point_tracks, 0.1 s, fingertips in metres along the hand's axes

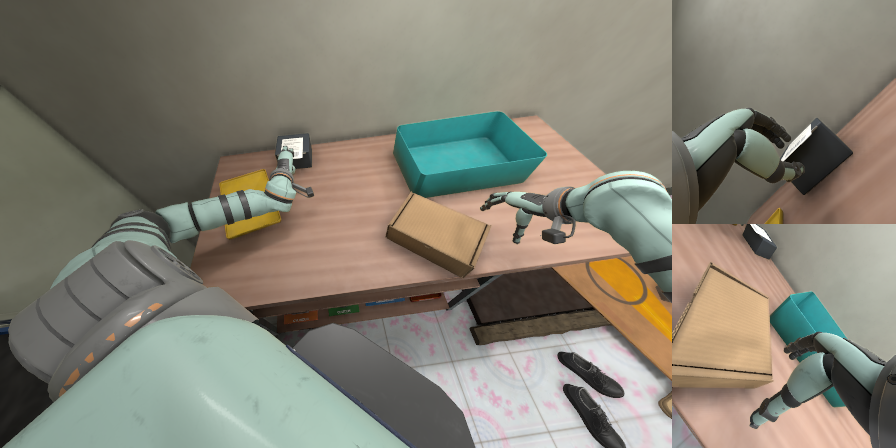R 384 -3 523, 6 56 82, -33 -77 55, 81, tips 13 -11 103, 18 89 104, 4 89 105. L -145 -202 736, 0 -19 98, 9 98 19, 32, tips 12 -17 104, 18 -62 105, 3 -62 105. Base. Head 33 50. Camera 1366, -6 -57 -82
0: (534.0, 185.5, 0.424)
1: (516.1, 238.9, 0.495)
2: (484.4, 205.9, 0.551)
3 thumb: (0.013, -0.011, 0.103)
4 index: (0.018, 0.089, 0.104)
5 middle: (0.004, 0.089, 0.105)
10: (282.6, 158.4, 0.618)
11: (291.8, 169.8, 0.741)
12: (289.8, 153.4, 0.731)
13 thumb: (0.012, -0.017, 0.104)
14 index: (0.018, -0.062, 0.105)
15 middle: (0.003, -0.062, 0.105)
base: (0.000, 0.000, 0.000)
head: (0.578, 0.868)

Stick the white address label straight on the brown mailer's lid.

0: (533.8, 185.5, 0.425)
1: (516.0, 238.8, 0.496)
2: (484.3, 205.8, 0.551)
3 thumb: (0.013, -0.010, 0.104)
10: (282.8, 158.1, 0.620)
11: (291.8, 169.0, 0.743)
12: (290.0, 153.7, 0.733)
13 thumb: (0.012, -0.020, 0.104)
14 index: (0.018, -0.060, 0.105)
15 middle: (0.003, -0.060, 0.105)
head: (0.576, 0.868)
